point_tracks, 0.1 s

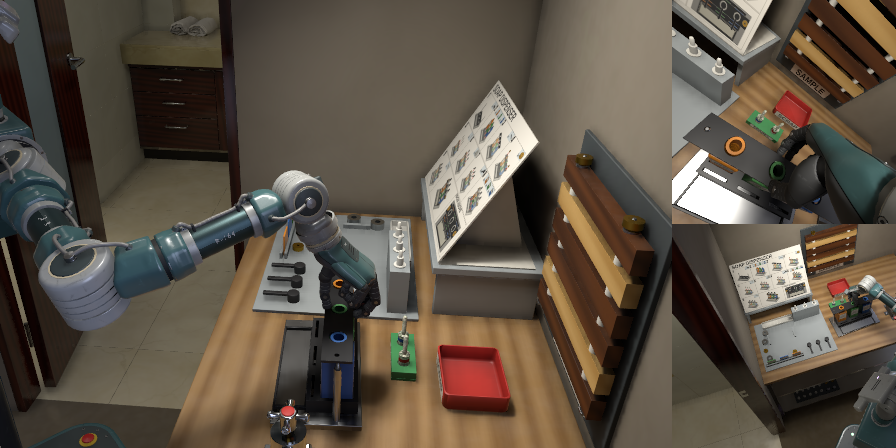R 11 136 1019, -20 84 50, 98 20 5, 36, tips 16 22 125, 24 72 125, 6 73 125, -10 43 56, -22 42 51. Base. Camera 750, 2 -88 -47
0: (356.9, 245.3, 0.959)
1: (325.3, 300.9, 1.017)
2: (357.6, 307.1, 1.020)
3: (0.016, 0.022, 0.125)
4: (0.024, 0.072, 0.125)
5: (0.006, 0.073, 0.125)
6: (-0.010, 0.043, 0.056)
7: (-0.022, 0.042, 0.051)
base: (0.000, 0.000, 0.000)

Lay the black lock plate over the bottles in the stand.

0: (357.1, 246.9, 0.959)
1: (329.9, 303.2, 1.018)
2: (353.4, 307.8, 1.020)
3: (0.017, 0.030, 0.123)
4: (0.023, 0.069, 0.125)
5: (0.006, 0.069, 0.124)
6: (-0.011, 0.043, 0.056)
7: (-0.021, 0.042, 0.051)
